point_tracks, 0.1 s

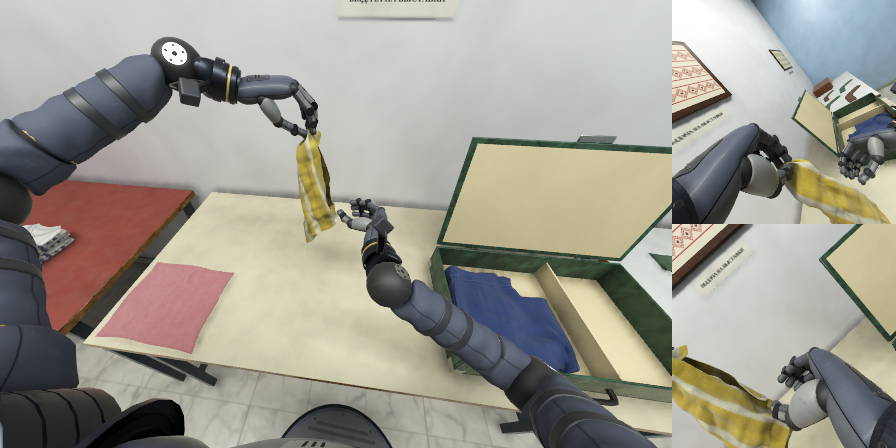R 29 -35 537, -67 -37 64, 73 -49 48, 27, tips 15 27 124, 21 69 125, 4 71 125, -12 69 122, -28 70 109. L -63 -189 460, 49 53 69, -84 49 22, 1, tips 17 -44 121, 21 -61 125, 4 -59 124, -13 -57 122, -28 -59 109. Base. Head 10 45. Camera 694, 0 -71 -71
0: (388.7, 227.4, 0.461)
1: (340.2, 213.0, 0.526)
2: (354.1, 203.9, 0.549)
3: (0.015, 0.027, 0.124)
4: (0.021, 0.069, 0.125)
5: (0.004, 0.071, 0.125)
6: (-0.012, 0.069, 0.122)
7: (-0.028, 0.070, 0.109)
10: (262.5, 72.7, 0.377)
11: (300.1, 133.7, 0.462)
12: (308.3, 127.9, 0.458)
13: (0.017, -0.044, 0.121)
14: (0.021, -0.061, 0.125)
15: (0.004, -0.059, 0.124)
16: (-0.013, -0.057, 0.122)
17: (-0.028, -0.059, 0.109)
base: (0.000, 0.000, 0.000)
head: (0.173, 0.786)

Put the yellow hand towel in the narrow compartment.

0: (383.8, 229.6, 0.456)
1: (339.3, 210.9, 0.528)
2: (352.6, 203.8, 0.546)
3: (0.016, 0.034, 0.122)
4: (0.021, 0.066, 0.125)
5: (0.004, 0.068, 0.125)
6: (-0.012, 0.068, 0.122)
10: (262.5, 72.6, 0.377)
11: (300.2, 133.6, 0.462)
12: (308.2, 128.0, 0.458)
13: (0.017, -0.053, 0.118)
14: (0.020, -0.052, 0.122)
15: (0.004, -0.057, 0.123)
17: (-0.028, -0.060, 0.109)
